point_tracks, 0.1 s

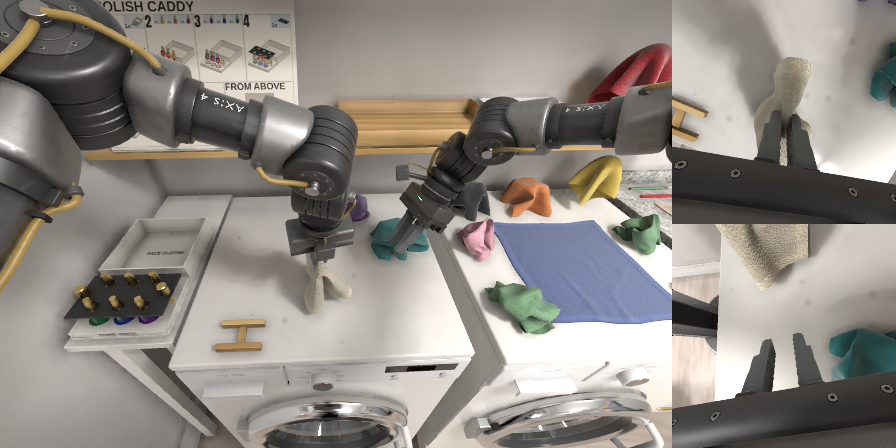R 133 40 602, -48 78 40, -25 -56 79, 22. L -34 67 567, -7 54 84, 97 -17 19, 9. Base. Head -3 41. Camera 557, 0 -75 -66
0: (431.9, 195.8, 0.554)
1: (401.4, 247.8, 0.586)
2: (393.1, 235.9, 0.619)
10: (319.4, 224.3, 0.466)
11: (325.1, 255.0, 0.569)
12: (311.2, 257.7, 0.564)
base: (0.000, 0.000, 0.000)
head: (-0.052, 0.720)

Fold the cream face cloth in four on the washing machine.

0: (431.9, 195.9, 0.554)
1: (401.4, 247.9, 0.586)
2: (393.1, 235.9, 0.619)
10: (319.3, 221.0, 0.462)
11: (324.2, 252.7, 0.564)
12: (312.0, 255.1, 0.560)
head: (-0.051, 0.719)
